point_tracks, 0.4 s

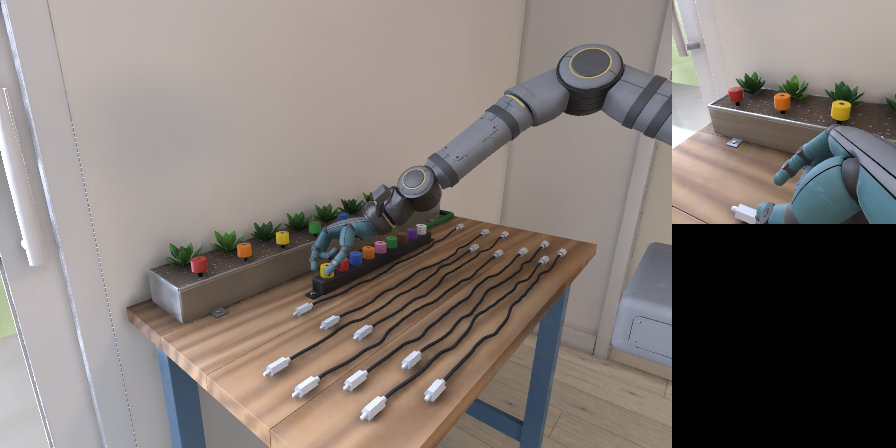R -24 74 694, -44 84 -31, -75 -16 64, 11, tips 13 23 104, 13 56 105, 5 37 63. Base. Camera 354, -1 -95 -30
0: (351.0, 208.4, 0.731)
1: (327.8, 268.0, 0.685)
2: (314.9, 264.0, 0.704)
3: (0.013, 0.023, 0.104)
4: (0.013, 0.056, 0.105)
5: (0.005, 0.037, 0.063)
base: (0.000, 0.000, 0.000)

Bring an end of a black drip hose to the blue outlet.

0: (348.9, 218.1, 0.743)
1: (326.3, 277.6, 0.695)
2: (312.8, 273.0, 0.717)
3: (0.013, 0.021, 0.104)
4: (0.013, 0.057, 0.105)
